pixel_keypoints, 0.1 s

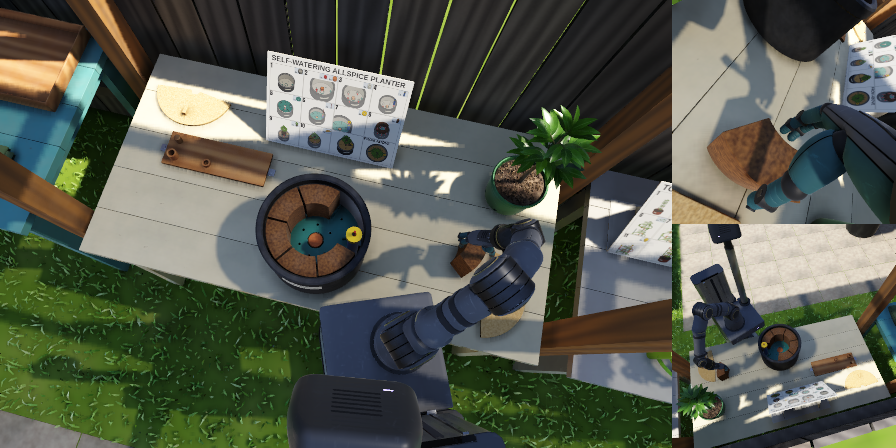R 388 69 1294, 21 38 90, -86 -37 36, 72, tips 13 -3 105, 20 81 105, 6 82 105. Base. Camera 1395, 0 -28 -96

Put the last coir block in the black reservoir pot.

R639515518651547518622529515t500503500i500498500m500498500 B500500500
